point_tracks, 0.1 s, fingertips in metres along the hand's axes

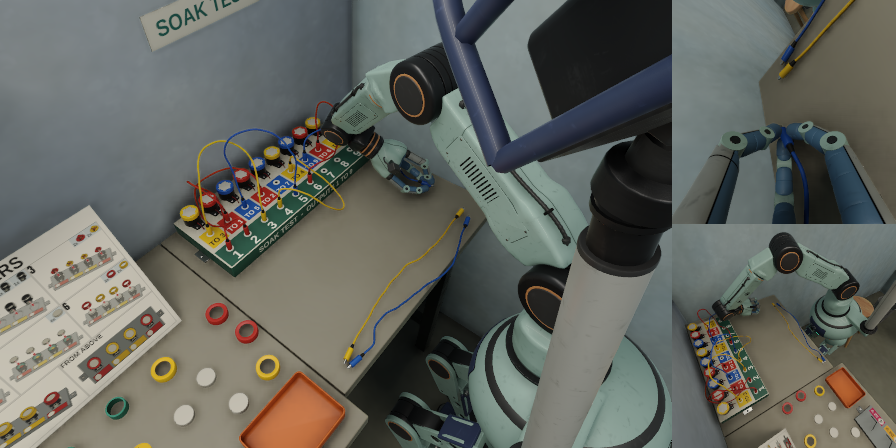R 218 -101 1070, 82 50 26, -50 44 74, 6, tips 0 -12 147, 11 6 147, -8 5 145. Base. Camera 781, -3 -65 -76
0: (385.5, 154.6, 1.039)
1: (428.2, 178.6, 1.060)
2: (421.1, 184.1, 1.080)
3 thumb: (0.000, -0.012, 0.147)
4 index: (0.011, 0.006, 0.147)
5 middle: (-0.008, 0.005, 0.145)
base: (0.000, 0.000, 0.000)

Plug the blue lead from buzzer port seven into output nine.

0: (385.8, 151.0, 1.031)
1: (428.0, 175.9, 1.054)
2: (422.5, 180.3, 1.069)
3 thumb: (0.000, 0.005, 0.138)
4 index: (-0.010, -0.006, 0.133)
5 middle: (0.010, -0.005, 0.133)
